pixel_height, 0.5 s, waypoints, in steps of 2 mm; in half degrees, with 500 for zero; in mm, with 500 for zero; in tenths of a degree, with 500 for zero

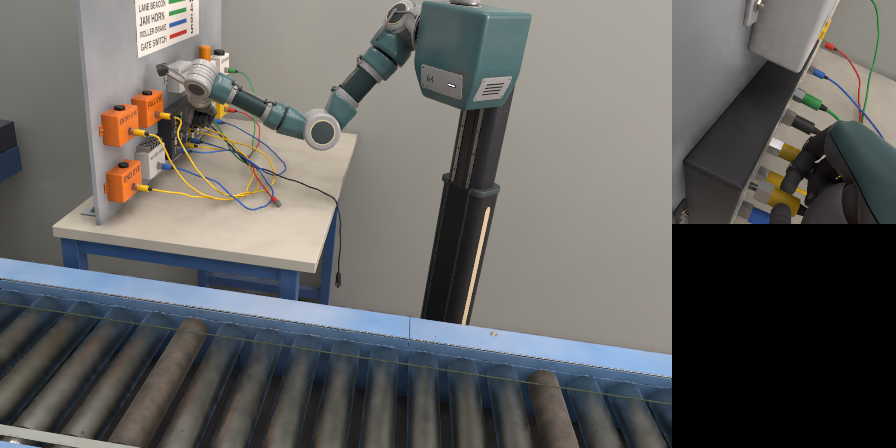R -363 516 1576, -31 95 5, 10 -1 99, 3, tips 18 34 107, 18 57 108, 7 45 63, -10 44 56, -22 42 50. Base. Camera 1486, 4 43 90, 100 -9 0

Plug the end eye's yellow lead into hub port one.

R184132485500500500498t503526483i506475478m500500500r500500500l500500500 B500500500
